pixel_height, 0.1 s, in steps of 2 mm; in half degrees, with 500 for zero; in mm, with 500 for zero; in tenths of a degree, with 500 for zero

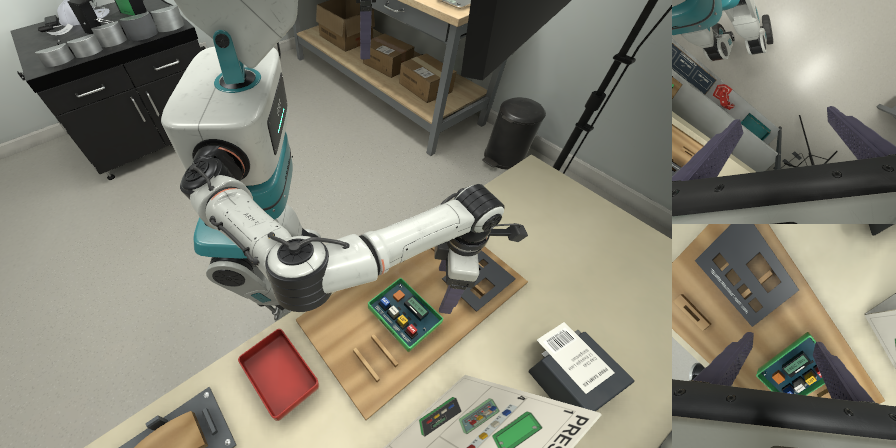R 202 710 378, -1 100 0, -17 -1 -99, 91. L 56 467 992, 0 100 0, 5 0 100, 128. Base. Camera 1662, -4 78 62, 100 5 0

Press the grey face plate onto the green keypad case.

R460277476501465499530 L364040598500500500500
